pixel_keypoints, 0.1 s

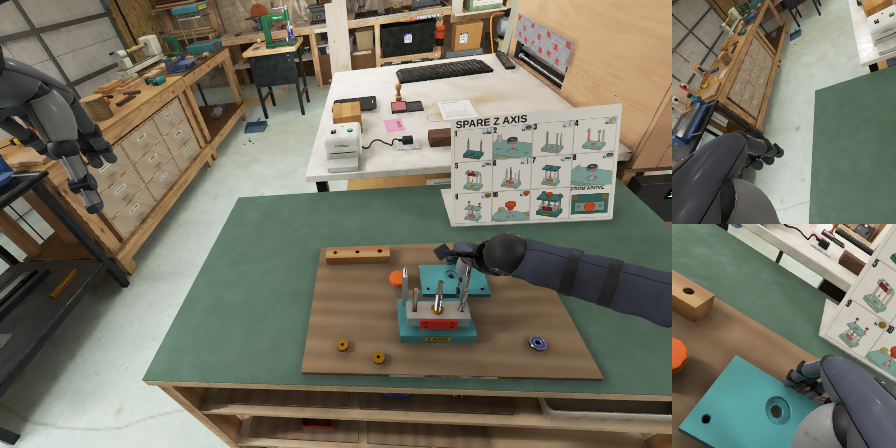R 286 128 750, -2 75 66, 9 -66 75, 84, tips 15 -3 125, 21 96 126, 4 97 125, -13 97 122, -27 90 109. L -265 -54 349, 13 75 64, 44 54 -72, 96, tips 15 12 123, 21 -106 124, 4 -106 125, -13 -107 122, -28 -104 102. Base. Camera 646, -13 -75 -64

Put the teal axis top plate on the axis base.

R634518490622595498615552485t501534500i499483501m500489500r500495500l499503499 L177251501 B500500500
